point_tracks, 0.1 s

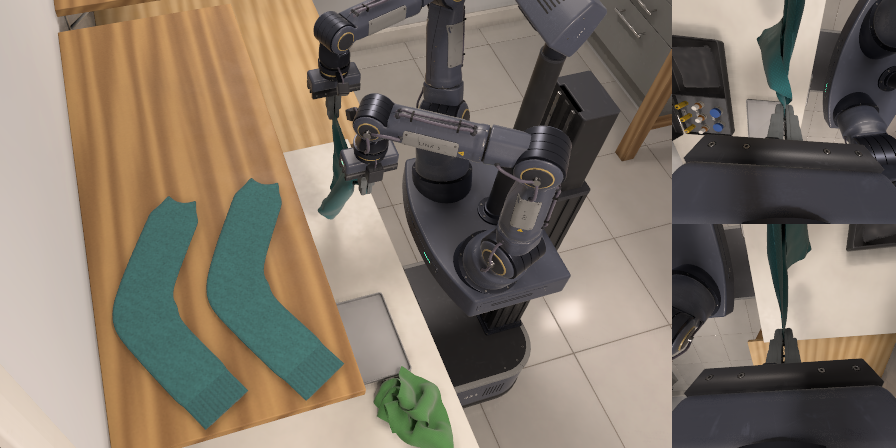R -7 -258 1603, -2 61 79, -95 23 -20, 2. L 63 -77 1476, -4 54 84, 95 -24 20, 2. Base. Camera 1466, 3 -57 -82
0: (332.9, 71.0, 1.509)
1: (336.6, 110.8, 1.605)
2: (327.6, 112.7, 1.601)
10: (368.7, 151.4, 1.376)
11: (369.1, 185.7, 1.479)
12: (359.4, 188.0, 1.474)
base: (0.000, 0.000, 0.000)

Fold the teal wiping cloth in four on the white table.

0: (331.1, 69.2, 1.500)
1: (334.6, 109.6, 1.596)
2: (326.2, 111.1, 1.592)
10: (367.3, 152.7, 1.380)
11: (366.9, 185.8, 1.484)
12: (358.1, 187.9, 1.480)
